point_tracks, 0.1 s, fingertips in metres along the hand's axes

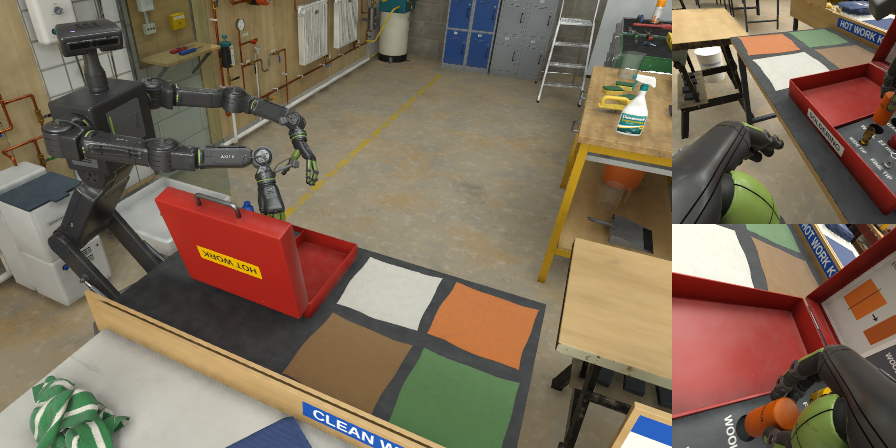R -188 7 1552, -2 83 56, 33 54 -78, 24, tips 15 26 125, 24 64 125, 6 66 125, -10 43 56, -22 42 51. L -145 -175 1777, -36 93 3, -83 -33 45, 96, tips 15 12 123, 21 -106 124, 4 -106 125, -13 -107 122, -28 -104 102. Base. Camera 996, 1 -83 -56
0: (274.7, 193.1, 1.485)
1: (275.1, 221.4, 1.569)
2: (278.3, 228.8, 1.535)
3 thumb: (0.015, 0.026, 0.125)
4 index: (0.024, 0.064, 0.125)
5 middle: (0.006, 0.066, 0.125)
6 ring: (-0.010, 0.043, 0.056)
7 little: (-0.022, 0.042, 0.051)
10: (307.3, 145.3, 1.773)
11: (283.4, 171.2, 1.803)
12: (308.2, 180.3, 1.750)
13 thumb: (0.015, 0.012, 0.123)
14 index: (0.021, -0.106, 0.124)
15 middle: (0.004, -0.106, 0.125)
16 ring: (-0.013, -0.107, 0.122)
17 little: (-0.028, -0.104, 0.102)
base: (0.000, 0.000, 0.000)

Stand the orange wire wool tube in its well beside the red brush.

0: (275.0, 196.2, 1.491)
1: (275.9, 225.5, 1.570)
2: (278.1, 230.4, 1.548)
3 thumb: (0.016, 0.040, 0.121)
4 index: (0.023, 0.059, 0.124)
5 middle: (0.006, 0.059, 0.123)
6 ring: (-0.011, 0.044, 0.055)
7 little: (-0.021, 0.041, 0.052)
10: (307.4, 145.3, 1.774)
11: (283.5, 171.2, 1.803)
12: (308.3, 180.3, 1.751)
